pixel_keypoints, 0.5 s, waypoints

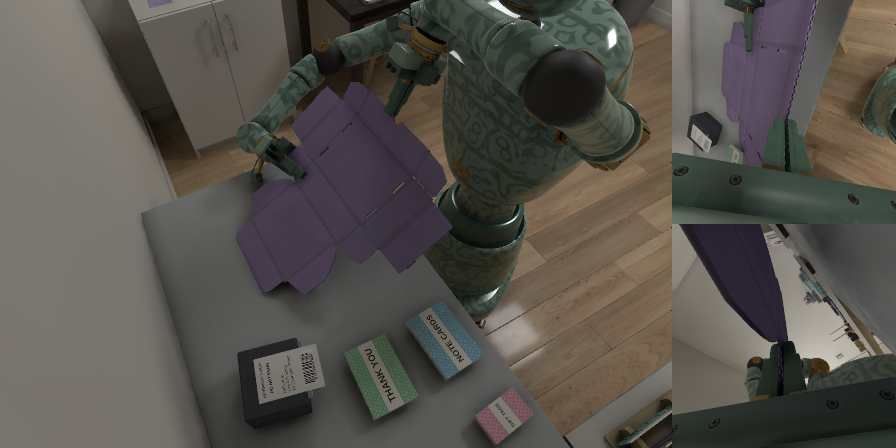R -78 -115 941, 65 53 -54, 46 29 84, 3. L 115 -234 818, -37 69 62, 80 -10 59, 2. Base. Camera 799, -3 -57 -82

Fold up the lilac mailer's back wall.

R426389477455424490457431484 L580268533554348528548347533 B500500500
